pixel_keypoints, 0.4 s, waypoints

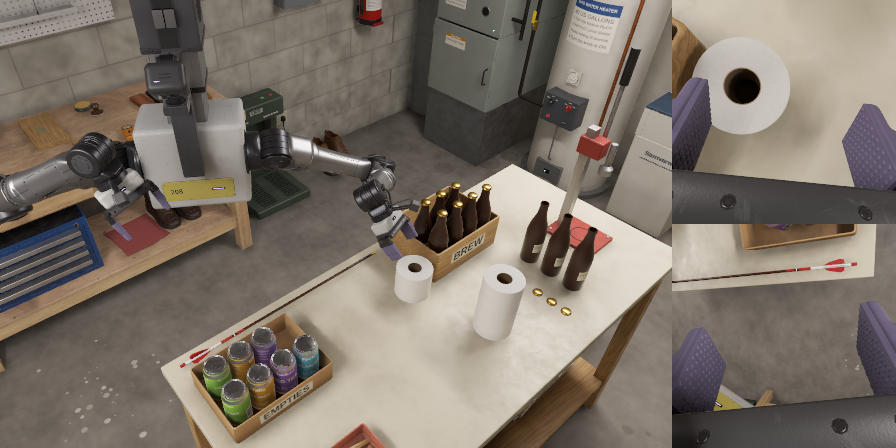R -419 -12 1205, 45 73 50, -70 64 -31, 94. L 191 59 1566, 56 79 25, -50 55 -67, 94. Base. Camera 1264, -1 -76 -65

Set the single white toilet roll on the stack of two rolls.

R273427500 L544479504559547505575511505 B500500500
